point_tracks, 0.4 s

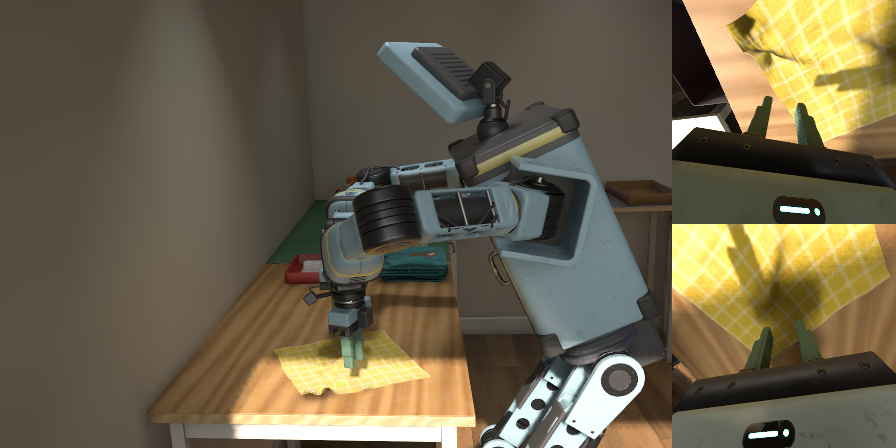R 23 223 1574, 5 98 20, -99 1 16, 33. L 37 282 1369, 8 97 22, 46 -23 86, 33. Base. Camera 1430, -6 -97 -22
0: (342.3, 267.5, 1.550)
1: (355.4, 315.3, 1.570)
2: (333.7, 315.1, 1.579)
10: (348.5, 303.2, 1.342)
11: (358.0, 352.0, 1.391)
12: (347.0, 362.3, 1.346)
base: (0.000, 0.000, 0.000)

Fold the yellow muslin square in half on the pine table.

0: (333.4, 269.8, 1.576)
1: (346.3, 316.3, 1.600)
2: (324.7, 317.1, 1.601)
10: (354.9, 306.2, 1.347)
11: (367.0, 355.4, 1.392)
12: (350.0, 364.3, 1.355)
